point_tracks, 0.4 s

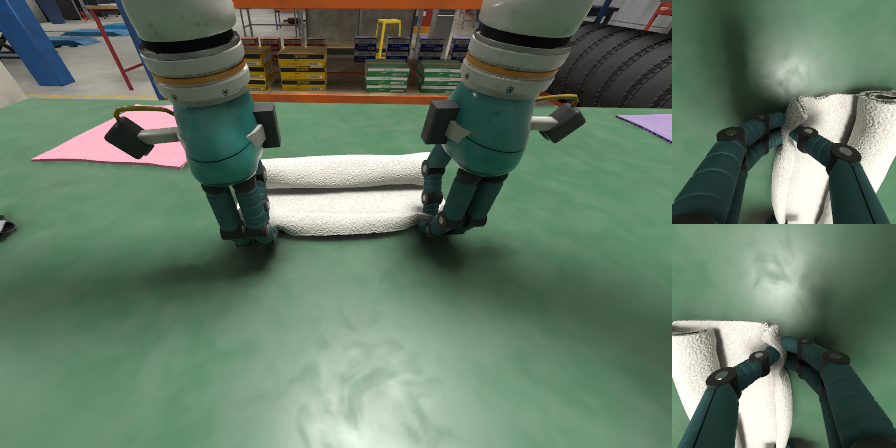R 116 -7 301, -3 66 75, 11 75 -66, 0, tips 0 -13 146, 12 4 147, -12 5 147. L -85 3 291, 3 66 75, -8 -74 66, 1, tips 0 12 146, 12 -6 147, -12 -6 147. Base. Head 0 43. Camera 1039, 0 -73 -68
0: (482.0, 117.3, 0.211)
1: (431.6, 211.0, 0.308)
2: (437.9, 223.7, 0.294)
3: (0.000, -0.013, 0.146)
4: (0.012, 0.004, 0.147)
5: (-0.012, 0.005, 0.147)
10: (221.5, 124.1, 0.202)
11: (260.1, 218.4, 0.298)
12: (258.1, 232.4, 0.284)
13: (0.000, 0.012, 0.146)
14: (0.012, -0.006, 0.147)
15: (-0.012, -0.006, 0.147)
base: (0.000, 0.000, 0.000)
head: (0.000, 0.749)

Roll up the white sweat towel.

0: (483.2, 105.0, 0.211)
1: (433.1, 204.7, 0.306)
2: (439.6, 216.7, 0.292)
3: (0.000, 0.012, 0.132)
4: (0.012, -0.014, 0.136)
5: (-0.012, -0.015, 0.137)
10: (220.6, 112.2, 0.200)
11: (259.3, 213.3, 0.294)
12: (257.1, 226.2, 0.281)
13: (0.000, -0.013, 0.132)
14: (0.012, 0.014, 0.137)
15: (-0.012, 0.012, 0.137)
